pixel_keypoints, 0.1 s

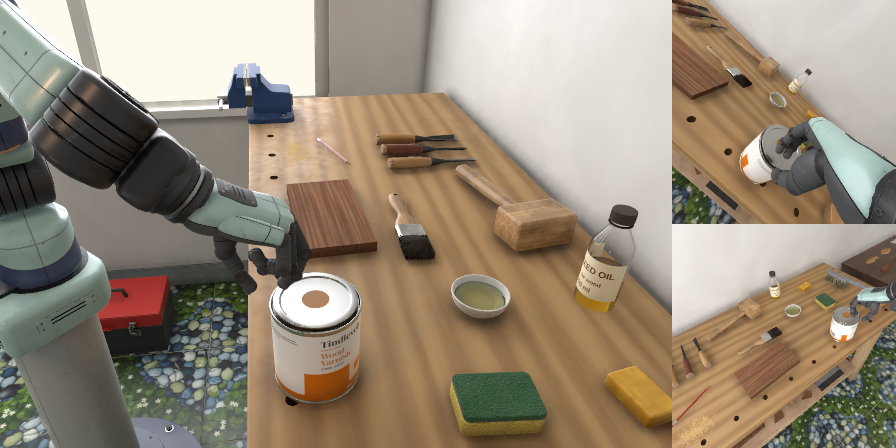R -79 60 571, 8 83 55, 95 -23 22, 21, tips 15 29 124, 24 65 126, 6 65 125, -10 40 66, -22 39 60. Camera 510, 1 -85 -53

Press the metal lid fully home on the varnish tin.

R458434513431583495471575504t500500500i500501500m500500500r500500500l500500500
